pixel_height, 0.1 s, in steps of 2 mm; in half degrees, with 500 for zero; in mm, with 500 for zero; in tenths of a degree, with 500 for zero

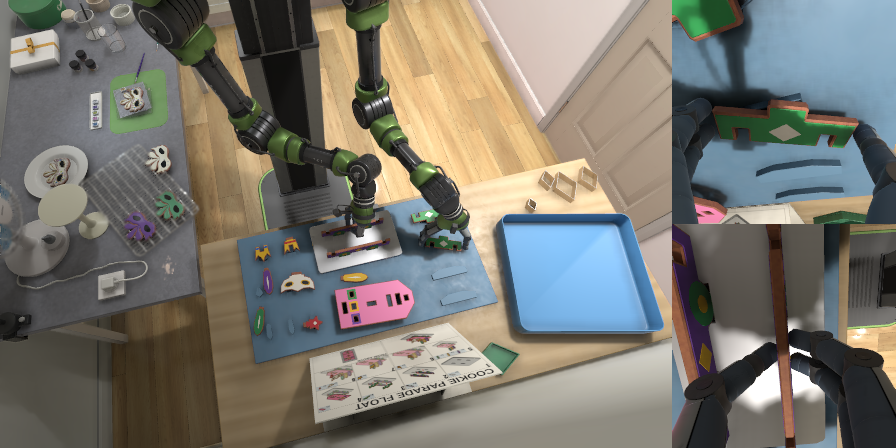R 40 1114 466, -19 98 -1, -25 -4 97, 6, tips 0 -12 146, 12 11 146, -12 11 147. L 324 1143 419, -4 96 -27, 99 0 -15, 121, tips 0 70 145, 12 -69 147, -12 -68 147. Base. Camera 1172, -1 92 39, 100 1 0

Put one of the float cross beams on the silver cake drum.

R352225029500500500494t500504498i500496499m500497499 L442242015500500500495t500495500i500503500m500504500 B500500500
